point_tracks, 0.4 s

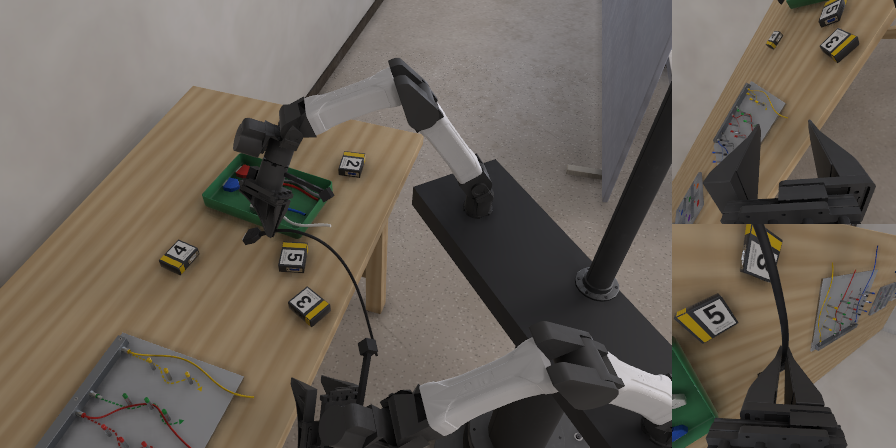R -138 17 1264, -34 89 28, -43 12 -90, 6. L -45 276 1040, -63 -5 77, 76 11 64, 64. Camera 1096, -4 -68 -73
0: (288.6, 179.4, 1.230)
1: (273.7, 230.1, 1.276)
2: (267.4, 231.7, 1.253)
10: (354.7, 399.5, 0.947)
11: (328.1, 378.9, 1.066)
12: (290.2, 382.0, 1.013)

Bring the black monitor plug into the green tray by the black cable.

0: (280.7, 152.4, 1.288)
1: (259.2, 193.7, 1.351)
2: (255.1, 196.0, 1.333)
10: (355.4, 400.0, 0.946)
11: (328.8, 379.5, 1.065)
12: (290.8, 382.5, 1.012)
